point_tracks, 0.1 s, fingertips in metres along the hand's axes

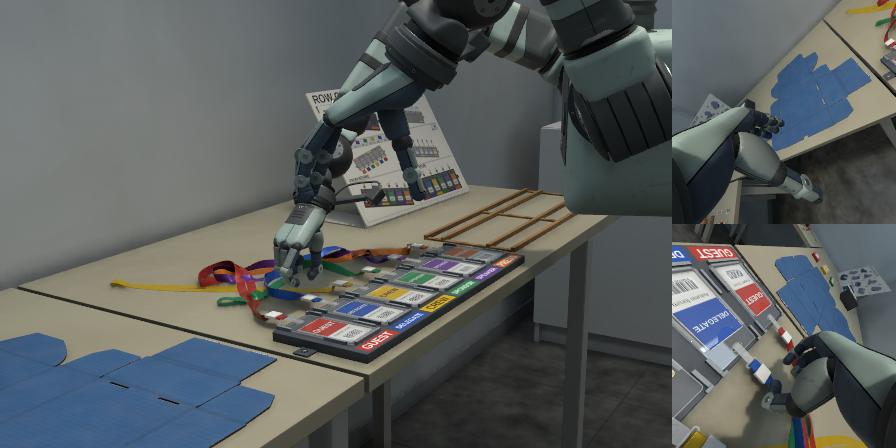R -48 89 1267, 2 97 25, -55 22 -80, 15, tips 14 20 91, 14 59 91, 5 36 62, -8 34 56. L 25 -32 781, 2 97 24, 98 3 -21, 81, tips 13 10 103, 18 -89 104, 3 -90 105, -11 -90 102. Base. Camera 427, -2 -97 -24
0: (299.4, 204.2, 1.238)
1: (309.0, 280.2, 1.281)
2: (295.3, 286.7, 1.253)
3 thumb: (0.014, 0.020, 0.091)
4 index: (0.014, 0.059, 0.091)
5 middle: (0.005, 0.036, 0.062)
6 ring: (-0.008, 0.034, 0.056)
10: (360.6, 53.6, 0.752)
11: (417.7, 189.1, 0.770)
12: (308.7, 186.8, 0.791)
13 thumb: (0.013, 0.010, 0.103)
14 index: (0.018, -0.089, 0.104)
15 middle: (0.003, -0.090, 0.105)
16 ring: (-0.011, -0.090, 0.102)
base: (0.000, 0.000, 0.000)

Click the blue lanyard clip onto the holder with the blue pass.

0: (303.2, 191.2, 1.242)
1: (313.7, 266.9, 1.288)
2: (297.9, 274.1, 1.256)
3 thumb: (0.013, 0.015, 0.091)
4 index: (0.014, 0.064, 0.091)
10: (359.9, 54.0, 0.752)
11: (417.1, 189.5, 0.771)
12: (308.1, 187.1, 0.791)
